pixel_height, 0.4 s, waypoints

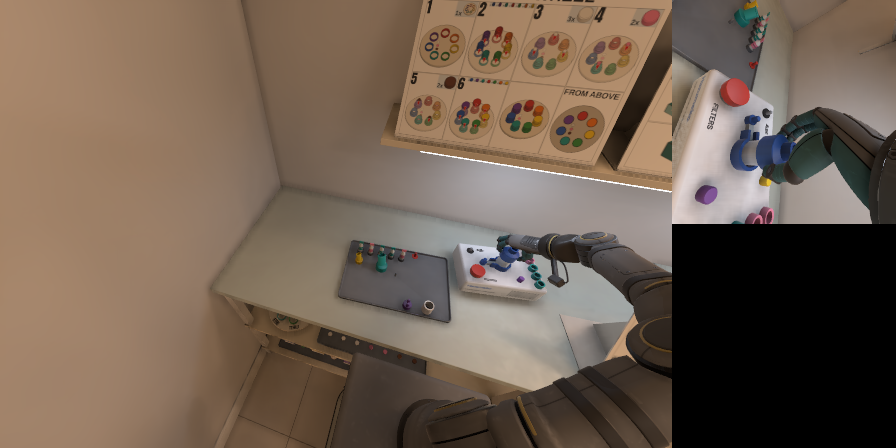R 511 601 416, 24 94 25, -68 -2 74, 36, tips 12 13 104, 20 62 105, 5 61 105. Base. Head 17 49. Camera 735, 0 75 66, 100 0 0

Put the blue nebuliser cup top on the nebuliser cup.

R509253131500516501485t503531491i498484496m500485494 B500500500
